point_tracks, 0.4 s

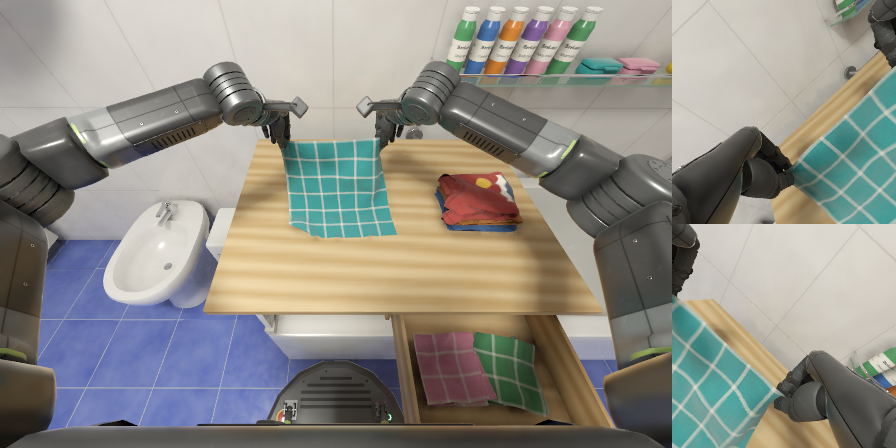R 114 -208 617, -3 46 89, -18 -88 45, 0, tips 14 40 125, 22 49 125, 4 47 125, -13 47 122, -28 49 109. L -129 -206 617, 2 46 89, -17 88 -45, 0, tips 14 -39 125, 21 -51 126, 4 -47 126, -13 -47 122, -28 -49 110. Base. Head 0 50. Camera 1365, 0 -60 -80
0: (391.8, 95.4, 0.511)
1: (381.7, 142.4, 0.613)
2: (379.6, 136.5, 0.622)
3: (0.014, 0.040, 0.125)
4: (0.022, 0.049, 0.125)
5: (0.004, 0.047, 0.125)
6: (-0.013, 0.047, 0.122)
7: (-0.028, 0.049, 0.109)
10: (271.2, 96.1, 0.510)
11: (282.2, 143.2, 0.612)
12: (284.3, 137.3, 0.621)
13: (0.014, -0.039, 0.125)
14: (0.021, -0.051, 0.126)
15: (0.004, -0.047, 0.126)
16: (-0.013, -0.047, 0.122)
17: (-0.028, -0.049, 0.110)
base: (0.000, 0.000, 0.000)
head: (-0.001, 0.871)

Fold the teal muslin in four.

0: (388.7, 99.5, 0.539)
1: (379.5, 143.6, 0.642)
2: (377.4, 138.0, 0.651)
3: (0.016, 0.055, 0.120)
4: (0.021, 0.041, 0.122)
5: (0.005, 0.044, 0.123)
10: (274.4, 100.2, 0.539)
11: (284.5, 144.3, 0.641)
12: (286.5, 138.7, 0.650)
13: (0.016, -0.054, 0.120)
14: (0.020, -0.041, 0.122)
15: (0.004, -0.044, 0.124)
